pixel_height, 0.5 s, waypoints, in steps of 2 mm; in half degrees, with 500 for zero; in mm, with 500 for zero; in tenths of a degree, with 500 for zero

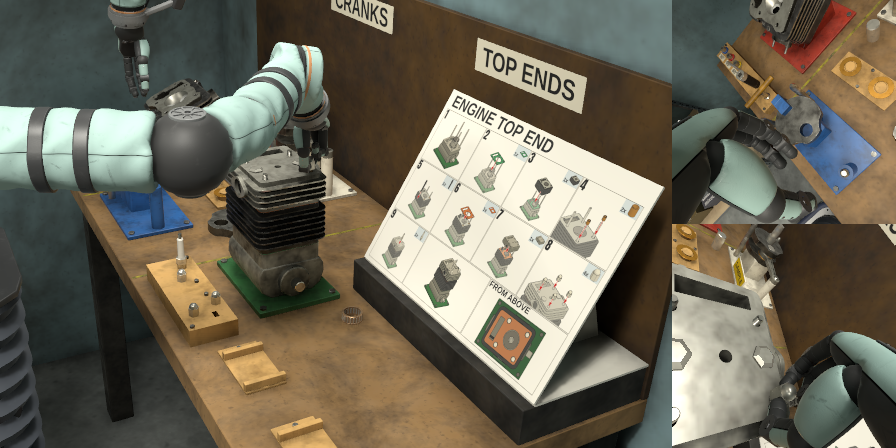R -28 485 1179, 0 100 -1, 34 1 94, 3, tips 14 27 90, 15 50 91, 5 37 58. L -329 430 1402, 19 91 -38, 42 -42 -80, 32, tips 13 -16 105, 20 -61 105, 5 -62 105. Base. Camera 1477, 1 44 90, 100 -2 0

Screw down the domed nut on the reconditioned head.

R309169496500626500497t501508497i502491495m500500497 L141087523500500500501t500500500i500500500m500500500 B500500500
